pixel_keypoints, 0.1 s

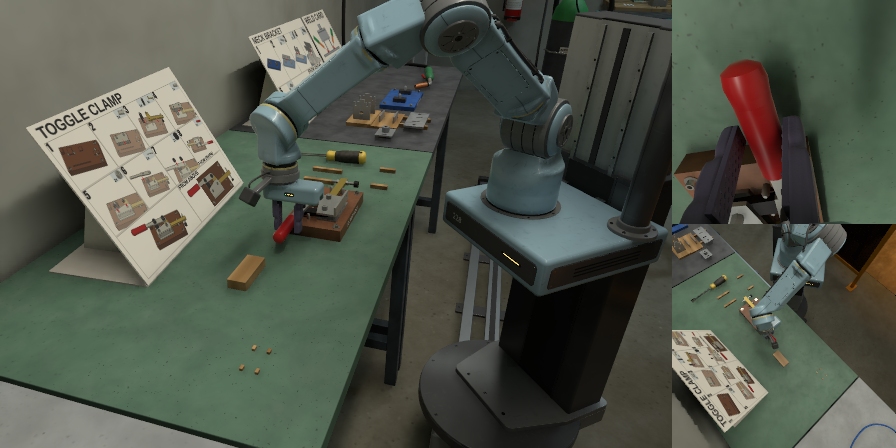R -103 -1 964, -3 91 42, -96 -14 24, 28. Base. Camera 1363, 1 -87 -49

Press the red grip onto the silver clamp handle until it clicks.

R444407500459500499431495501
